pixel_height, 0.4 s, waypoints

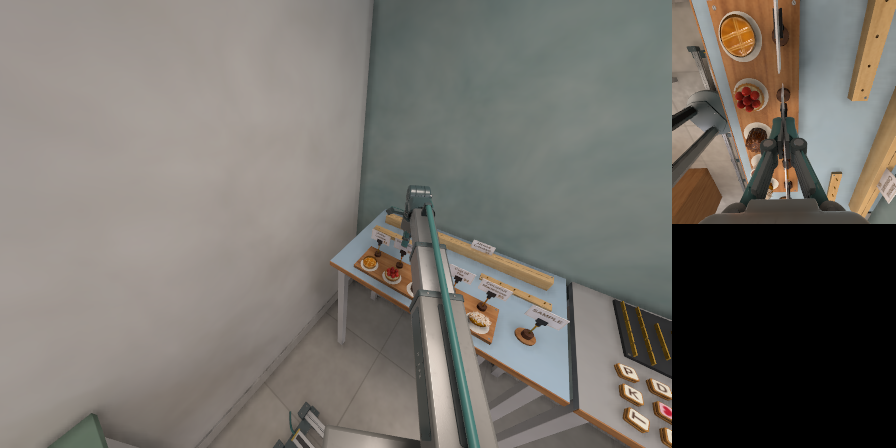R 287 636 678, 0 100 0, 62 0 78, 0. Base. Camera 795, 0 62 78, 100 0 0

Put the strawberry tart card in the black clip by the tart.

R404243150500500500499 B500500500
